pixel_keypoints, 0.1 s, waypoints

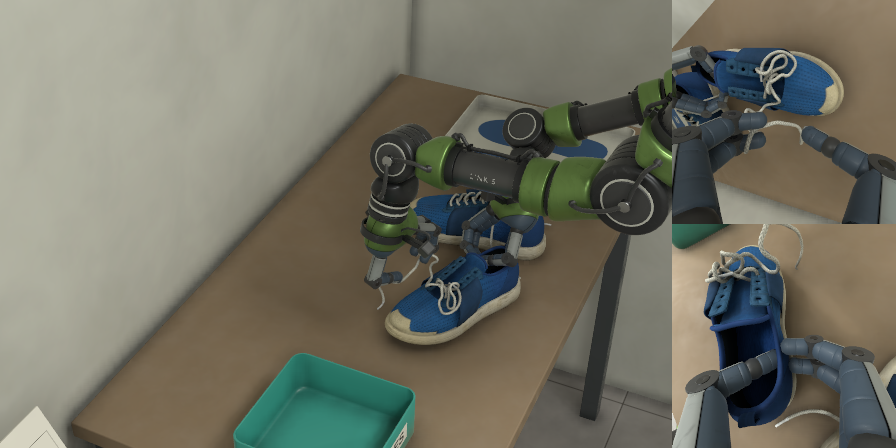R 232 65 1872, -57 80 18, -49 -51 71, 1, tips 0 -10 128, 12 6 129, -12 11 130. L 116 70 1760, 31 55 77, -70 69 -21, 34, tips 0 26 129, 12 -25 130, -12 -25 130. Base. Camera 1213, -1 -81 -59

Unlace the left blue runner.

R682477504641566504636558502t500517488i500490493m500486491 L557510494572591492593558491t500500500i500500500m500500500 B500500500
